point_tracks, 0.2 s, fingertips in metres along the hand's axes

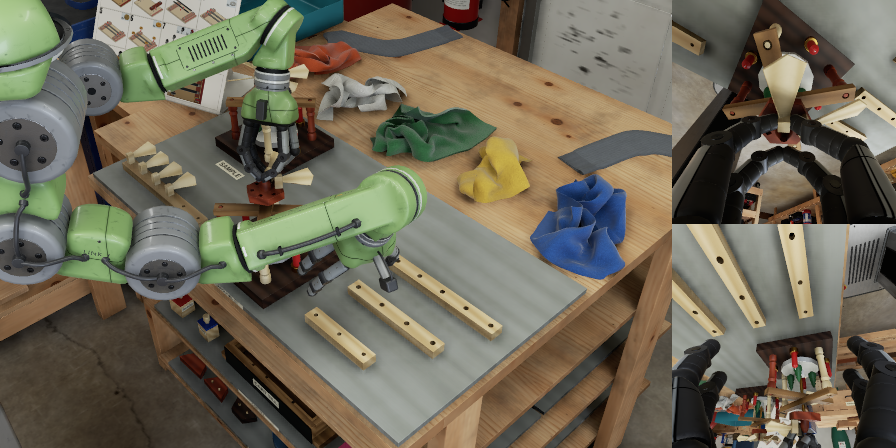R 19 65 1265, -21 39 90, -88 32 -35, 124, tips 19 -70 147, 18 70 147, -18 70 146, -18 -70 146. L -122 -91 1384, -9 93 36, 96 19 -23, 5, tips 18 10 145, 18 -11 146, -18 -5 145, -18 4 145. Base. Camera 1885, -2 -77 -64
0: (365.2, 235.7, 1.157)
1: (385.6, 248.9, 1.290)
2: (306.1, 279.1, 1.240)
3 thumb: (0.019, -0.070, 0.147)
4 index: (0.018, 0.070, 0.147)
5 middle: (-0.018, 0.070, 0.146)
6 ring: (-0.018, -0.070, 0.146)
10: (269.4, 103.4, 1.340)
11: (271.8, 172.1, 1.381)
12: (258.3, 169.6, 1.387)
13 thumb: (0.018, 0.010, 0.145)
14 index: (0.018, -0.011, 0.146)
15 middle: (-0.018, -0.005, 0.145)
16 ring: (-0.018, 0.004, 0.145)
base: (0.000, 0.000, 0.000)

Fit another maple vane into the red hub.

0: (365.5, 235.6, 1.157)
1: (386.0, 248.8, 1.290)
2: (306.2, 279.1, 1.240)
3 thumb: (0.019, -0.071, 0.147)
4 index: (0.018, 0.070, 0.146)
10: (269.6, 107.6, 1.346)
11: (270.4, 175.6, 1.387)
12: (259.7, 173.7, 1.391)
13 thumb: (0.018, -0.014, 0.131)
14 index: (0.018, 0.024, 0.123)
15 middle: (-0.018, 0.028, 0.122)
16 ring: (-0.018, -0.029, 0.121)
